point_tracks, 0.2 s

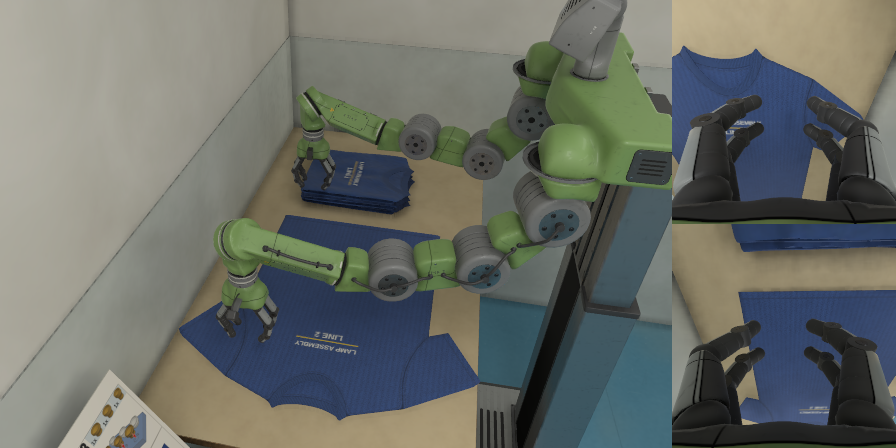R -65 -128 1733, -1 79 61, 98 13 -15, 50, tips 18 -33 147, 18 33 147, -18 33 147, -18 -33 147. L -189 228 1270, -1 79 62, -98 -13 15, 50, tips 18 33 147, 18 -33 146, -18 -33 146, -18 33 147. Base. Camera 1130, 1 -79 -61
0: (312.5, 144.9, 1.660)
1: (301.8, 178.8, 1.738)
2: (324.6, 181.4, 1.727)
3: (0.018, -0.033, 0.147)
4: (0.018, 0.033, 0.147)
5: (-0.018, 0.033, 0.147)
6: (-0.018, -0.033, 0.147)
10: (243.6, 287.9, 1.196)
11: (233.3, 324.9, 1.276)
12: (263.8, 329.9, 1.265)
13: (0.018, 0.033, 0.147)
14: (0.018, -0.033, 0.146)
15: (-0.018, -0.033, 0.146)
16: (-0.018, 0.033, 0.147)
base: (0.000, 0.000, 0.000)

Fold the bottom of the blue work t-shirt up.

0: (312.8, 151.0, 1.671)
1: (302.0, 184.4, 1.750)
2: (324.8, 187.1, 1.739)
10: (244.6, 295.0, 1.208)
11: (234.2, 331.2, 1.288)
12: (264.5, 336.3, 1.277)
14: (0.018, -0.033, 0.147)
15: (-0.018, -0.033, 0.147)
